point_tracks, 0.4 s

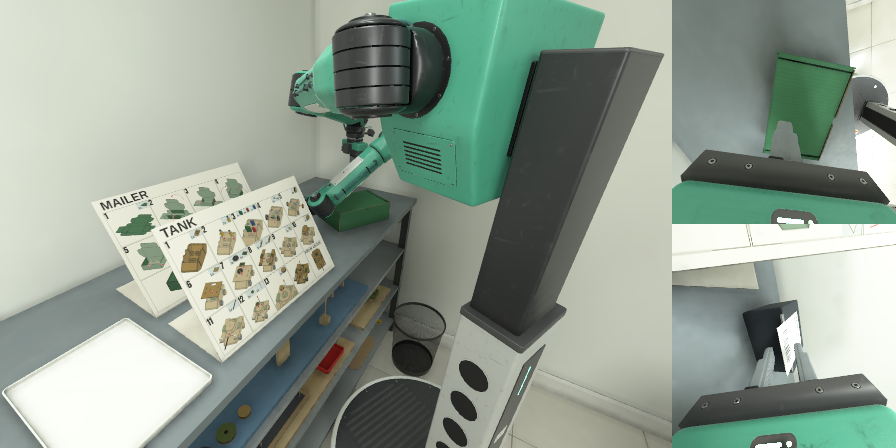R -223 -55 1142, -84 5 54, -24 -93 -29, 29. L 68 -211 1234, -3 90 44, 54 39 -75, 0. Base. Camera 547, 3 -89 -45
0: (300.0, 205.6, 1.077)
1: (276.8, 214.5, 1.149)
2: (272.8, 202.0, 1.134)
10: (353.8, 140.0, 1.181)
11: (353.5, 171.1, 1.227)
12: (350.6, 169.8, 1.242)
base: (0.000, 0.000, 0.000)

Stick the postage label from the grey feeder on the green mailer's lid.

0: (299.6, 205.4, 1.077)
1: (276.3, 213.8, 1.149)
2: (272.5, 202.1, 1.135)
10: (353.9, 140.0, 1.181)
11: (353.5, 171.1, 1.227)
12: (350.6, 169.8, 1.242)
